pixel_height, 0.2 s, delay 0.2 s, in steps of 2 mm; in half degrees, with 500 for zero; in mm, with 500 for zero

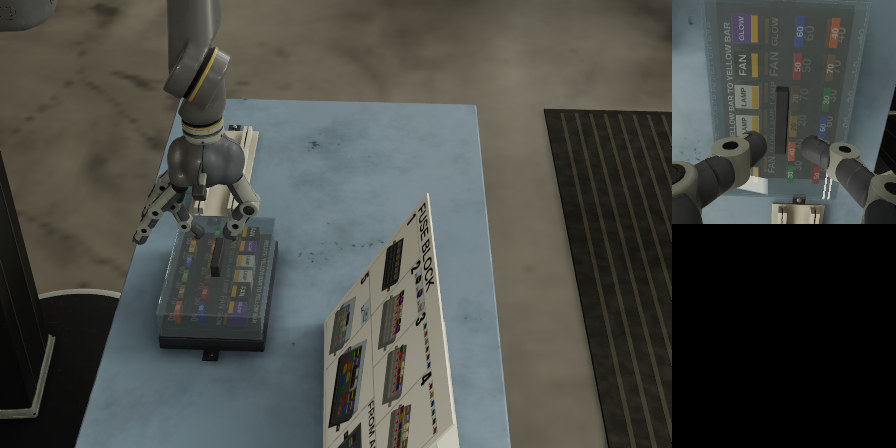R -194 1028 1228, 0 100 -1, -100 0 6, 27, tips 0 -26 175, 30 109 169, 0 24 178, -30 107 169. Camera 2027, 0 64 77, 100 0 0

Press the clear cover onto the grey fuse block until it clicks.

R192187528500500500527t500486500i500515490m500514501r500516489
